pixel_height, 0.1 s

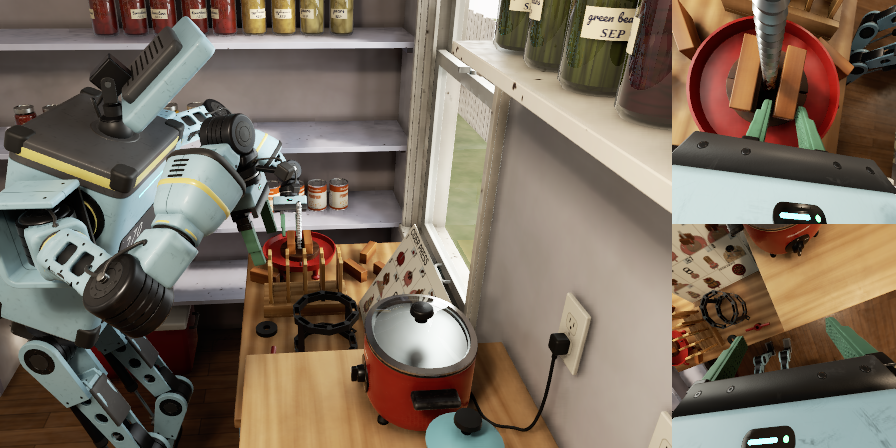R -125 514 924, 26 97 -2, -8 0 -100, 110. L -141 904 1685, 6 81 -58, -100 0 -9, 34. Base. Camera 1004, 0 46 89, 100 -1 0

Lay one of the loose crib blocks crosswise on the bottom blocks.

R264241490 L290225128 B500500500
